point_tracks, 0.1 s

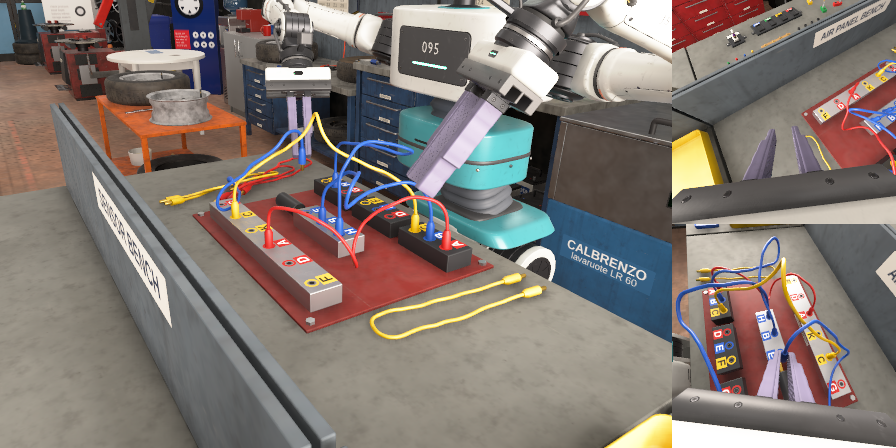R -68 -144 1079, 6 99 -14, -99 4 -12, 13. L 103 -53 635, -57 78 26, -13 -40 91, 30. Base. Camera 1342, 1 -91 -41
0: (297.5, 92.0, 1.096)
1: (308.9, 149.7, 1.081)
2: (292.3, 150.1, 1.077)
10: (489.8, 90.1, 0.604)
11: (418.1, 170.6, 0.658)
12: (430.0, 184.5, 0.613)
base: (0.000, 0.000, 0.000)

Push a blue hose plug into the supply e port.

0: (297.8, 118.0, 1.103)
1: (308.4, 174.3, 1.079)
2: (298.4, 174.8, 1.076)
10: (489.3, 90.4, 0.604)
11: (417.7, 170.9, 0.658)
12: (429.6, 184.8, 0.613)
